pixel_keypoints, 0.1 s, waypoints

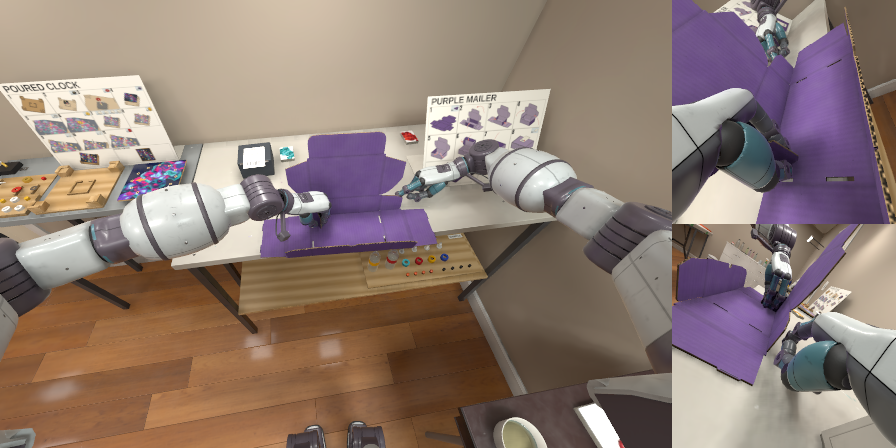R 268 -86 890, -41 58 71, -91 -21 -35, 0, tips 44 96 117, 40 136 150, 7 50 81. L -58 -6 805, 5 43 90, -84 50 -20, 0, tips 19 -49 152, 29 -66 155, 6 -67 155. Base. Head -4 53. Camera 1511, 0 -61 -80

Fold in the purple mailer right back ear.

R599431489577468490572466490t500500500i500500500m500500500 L477471511478502509484497510t504488496i500510496m500506497 B500500500
